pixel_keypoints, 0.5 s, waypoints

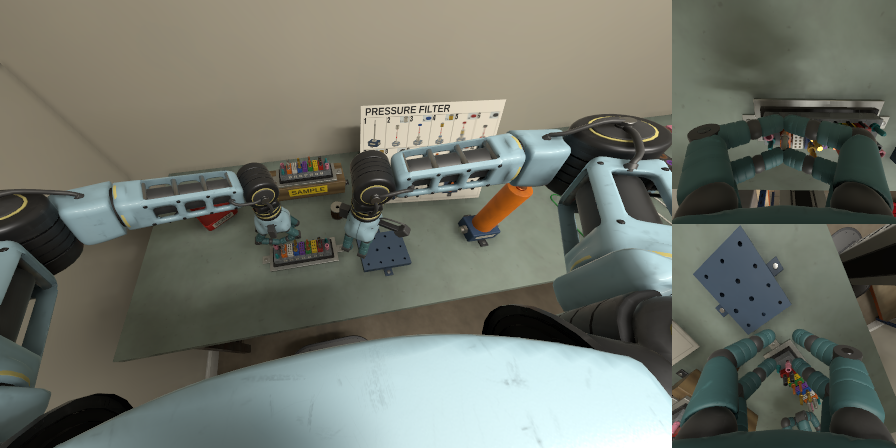R 58 45 545, 0 53 85, -41 77 -48, 17, tips 19 -17 131, 19 16 131, -19 17 131, -19 -17 131. L -154 41 627, 0 53 85, 98 -15 9, 0, tips 19 6 109, 19 -7 109, -19 -7 108, -19 6 107. Base. Head -11 58. Camera 624, 0 -53 -85

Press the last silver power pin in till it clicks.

R528485501524519498520533504t500500500i500500500m500500500r500500500 L435488517450521515440524514t500499499i500501499m500501500r500500501 B500500500
